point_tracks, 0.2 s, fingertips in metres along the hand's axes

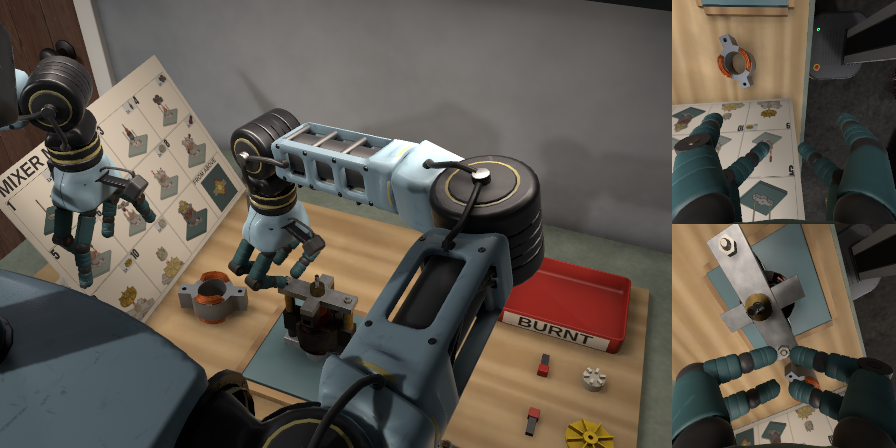R -77 76 907, 1 77 64, -75 43 -51, 10, tips 19 -13 109, 19 13 109, -19 12 108, -19 -12 108. L -306 25 870, 2 77 63, -39 59 -71, 112, tips 19 64 132, 19 -71 129, -19 -24 131, -19 24 131. Base. Camera 780, -1 -77 -64
0: (273.4, 209.9, 0.831)
1: (287.9, 272.6, 0.915)
2: (271.0, 282.7, 0.900)
3 thumb: (0.019, -0.013, 0.109)
4 index: (0.019, 0.013, 0.109)
5 middle: (-0.019, 0.012, 0.108)
6 ring: (-0.019, -0.012, 0.108)
10: (80.8, 167.5, 0.794)
11: (71.5, 273.9, 0.823)
12: (135.2, 213.5, 0.916)
13 thumb: (0.019, 0.064, 0.132)
14 index: (0.019, -0.071, 0.129)
15 middle: (-0.019, -0.024, 0.131)
16 ring: (-0.019, 0.024, 0.131)
base: (0.000, 0.000, 0.000)

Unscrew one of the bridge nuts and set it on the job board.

0: (282.0, 206.9, 0.835)
1: (298.0, 273.7, 0.912)
2: (276.6, 275.4, 0.910)
4 index: (0.019, 0.012, 0.109)
5 middle: (-0.019, 0.013, 0.109)
6 ring: (-0.019, -0.012, 0.109)
10: (81.2, 167.5, 0.794)
11: (71.7, 273.9, 0.823)
12: (135.4, 213.6, 0.916)
13 thumb: (0.019, 0.064, 0.131)
15 middle: (-0.019, -0.024, 0.132)
